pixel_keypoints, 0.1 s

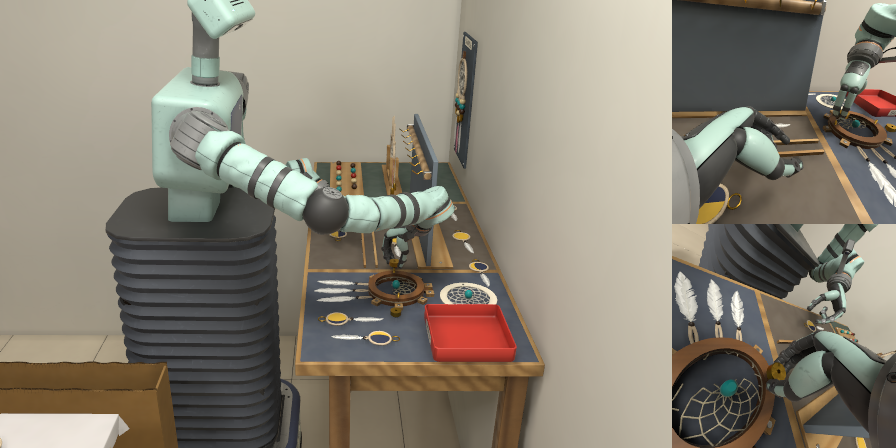R 145 91 1558, 0 91 42, -64 -33 70, 17, tips 13 24 104, 20 55 105, 5 52 105. L 29 8 1687, 18 91 -37, -97 10 -22, 15, tips 13 -20 104, 13 -58 105, 5 -36 62. Base. Camera 798, 0 -91 -42

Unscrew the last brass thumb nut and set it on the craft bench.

R562494476563564480557560474t501509498i499494498m500497499 L502443500503504500517502501t500500500i500500500m500500500 B500500500
